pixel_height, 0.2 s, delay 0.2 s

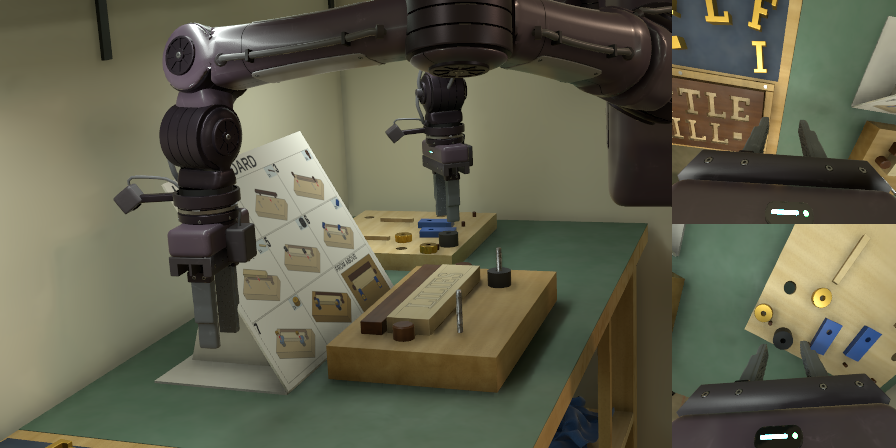R 165 424 1889, 0 100 0, -25 0 97, 46. L -148 368 1140, 0 100 0, 30 0 95, 42. Base. Camera 514, -1 22 97, 100 6 0

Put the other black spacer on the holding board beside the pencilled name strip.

R447228060500500500500 B500500500
